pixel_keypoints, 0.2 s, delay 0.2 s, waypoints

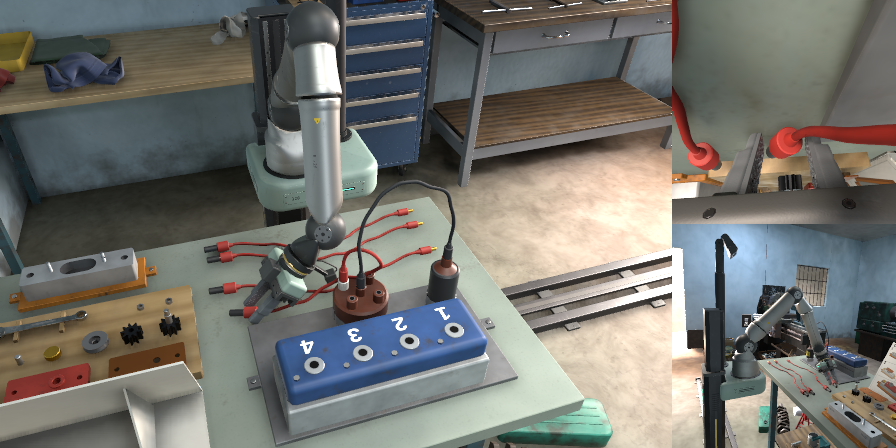R -164 170 1090, -65 72 25, 34 57 -75, 36. Base. Camera 819, -1 -79 -61

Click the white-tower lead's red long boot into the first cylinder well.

R456566496415612500419641500 B500500500
